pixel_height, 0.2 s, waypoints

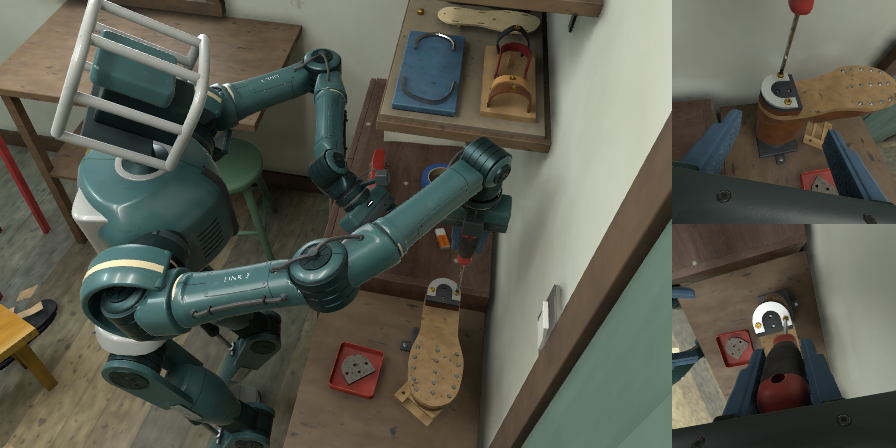R 239 820 664, 4 100 4, 97 -3 -24, 32. L 128 905 725, 68 57 -46, -56 0 -83, 76. Base. Camera 1186, 0 76 65, 100 0 0

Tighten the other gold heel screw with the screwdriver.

R466243364502561500468 L399246281
